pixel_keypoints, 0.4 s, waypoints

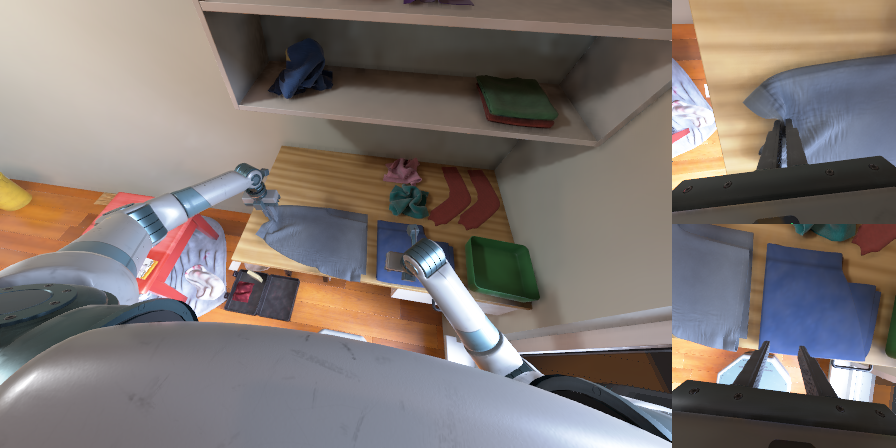R 210 152 752, 5 29 95, 98 15 -9, 50. L -269 -23 967, 10 54 84, 99 1 -12, 7. Base. Head 10 58. Camera 1642, 0 -53 -85

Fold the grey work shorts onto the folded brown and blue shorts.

R570560500 L431460475442488479439488477 B500500500
